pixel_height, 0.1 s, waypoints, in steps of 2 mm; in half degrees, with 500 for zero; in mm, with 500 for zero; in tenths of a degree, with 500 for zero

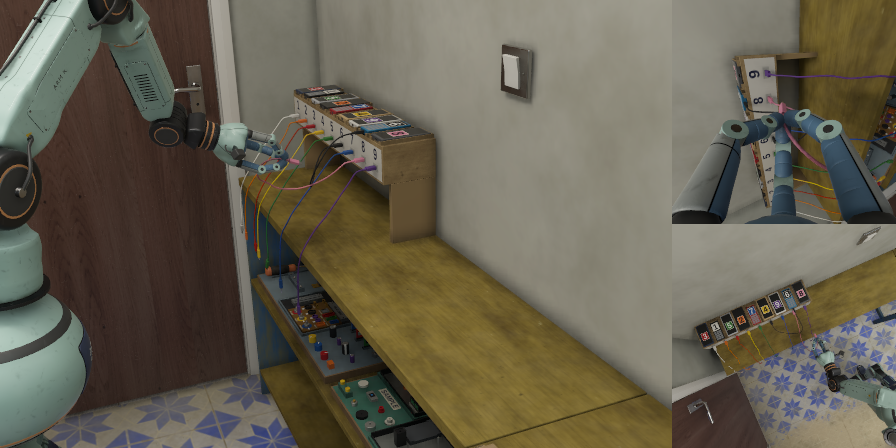R -144 476 1586, 87 42 27, -49 78 39, 0, tips 0 -8 146, 9 3 148, -6 2 147. Base. Camera 1460, -2 37 93, 100 5 0

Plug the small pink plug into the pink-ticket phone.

R298148500481488475500t500505497i489495494m509496494 B500500500
